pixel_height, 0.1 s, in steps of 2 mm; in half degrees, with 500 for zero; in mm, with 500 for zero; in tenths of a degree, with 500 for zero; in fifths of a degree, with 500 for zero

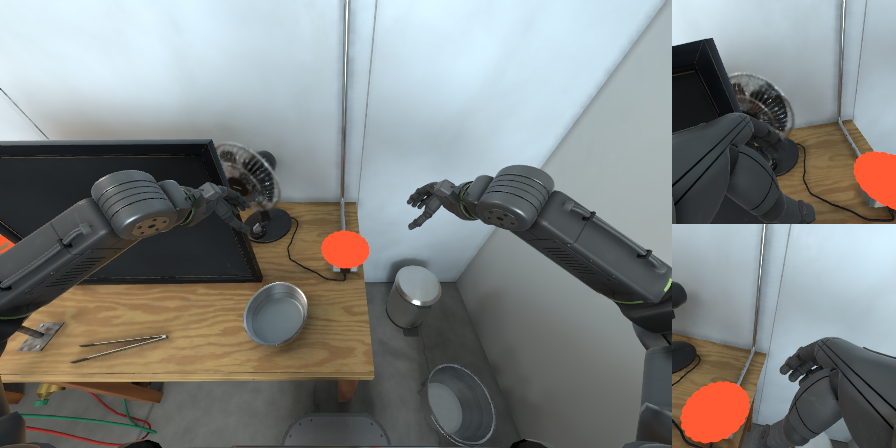R 170 338 363, -47 87 15, 21 -5 98, 60, tips 13 2 105, 18 75 106, 3 76 106, -11 76 102, -23 77 91. L -199 338 350, 46 87 18, 29 4 -96, 60, tips 13 -3 105, 18 -75 106, 4 -75 105, -11 -76 102, -24 -78 91. Base. Head 0 46. Camera 1495, 0 72 70, 100 0 0

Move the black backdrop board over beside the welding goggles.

R418203589504491477499t500500500i500500500m500500500r500500500l500500500 L236207589502509524500t500500500i500500500m500500500r500500500l500500500 B500500500 E499500
